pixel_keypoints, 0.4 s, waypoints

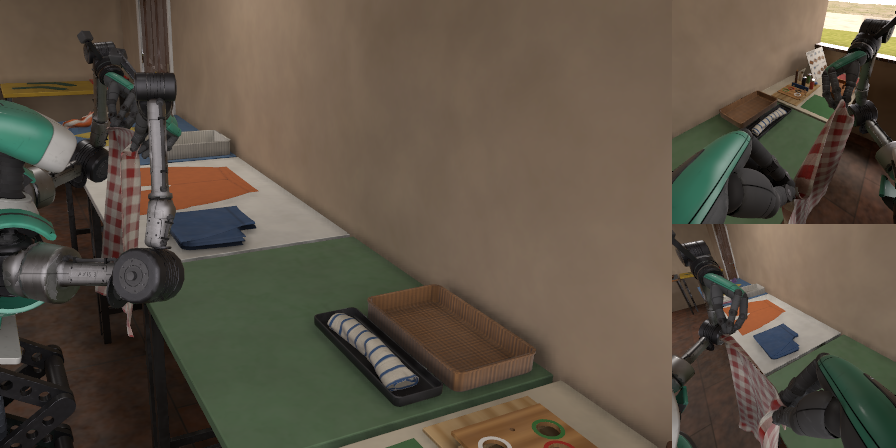R -404 -161 1377, -61 62 49, 40 -29 87, 0, tips 14 43 125, 20 54 127, 4 52 127, -12 47 122, -28 49 109. L -508 -235 1571, -15 93 -34, -98 -10 18, 0, tips 14 -43 124, 17 -51 126, 2 -48 126, -13 -47 121, -28 -49 109. Base. Camera 768, 3 -94 -33

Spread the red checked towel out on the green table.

R330318500298381500304379500t505530487i500480492m501490495r500500500l500501500 L294281500277347500285348500t504474487i503516494m502509495r500499501l500500500 B500500500
